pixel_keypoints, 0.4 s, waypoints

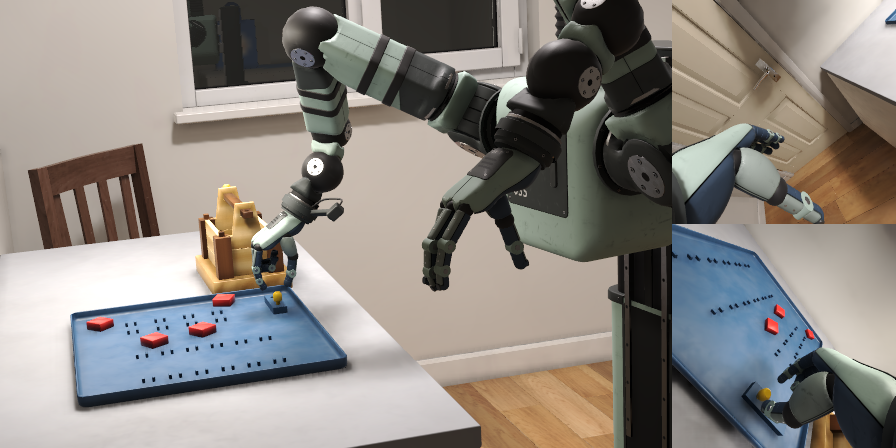R -102 97 1874, 6 97 22, -97 11 -23, 17, tips 13 19 104, 13 60 105, 5 37 62, -8 33 55. L 136 42 1082, 7 97 22, 91 -15 39, 81, tips 13 10 103, 18 -89 104, 3 -89 105, -11 -90 102. Base. Camera 554, -7 -97 -22

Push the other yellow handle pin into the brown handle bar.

R434499503449601502431605503t500500500i500500500m500500500r500500500 L633381500681551500592577500 B500500500
